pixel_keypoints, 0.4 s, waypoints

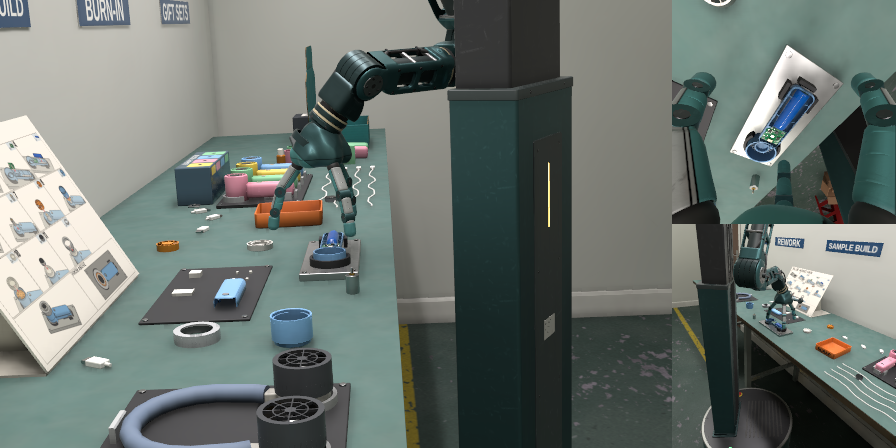R -18 -7 1509, 6 98 21, 100 -5 -4, 148, tips 0 -85 152, 73 42 153, -73 42 153. Base. Camera 379, -5 -98 -21

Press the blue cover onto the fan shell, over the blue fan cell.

R472378478434491477519485478t500517500i484491500m516491500 B500500500
